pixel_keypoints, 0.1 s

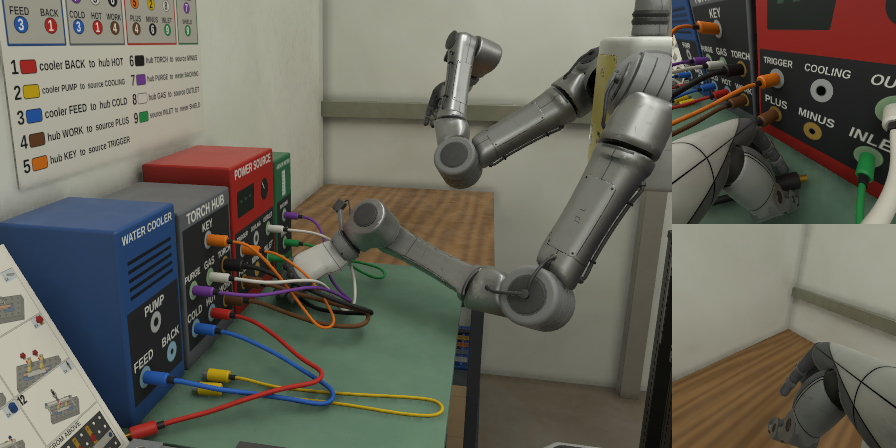R 263 -286 1832, -41 90 13, -21 -23 95, 18, tips 15 27 134, 16 75 136, 7 47 80, -11 43 71. L -97 137 1338, -39 64 66, 76 -19 63, 12, tips 15 -31 135, 16 -71 136, 7 -47 80, -11 -43 71. Base. Camera 507, 0 -96 -27

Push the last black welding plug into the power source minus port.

R611286500t500500500i500500500m500500500r500500500 L473546500459596501445604498t500501500i499501500m500500500r500500500 B500500500
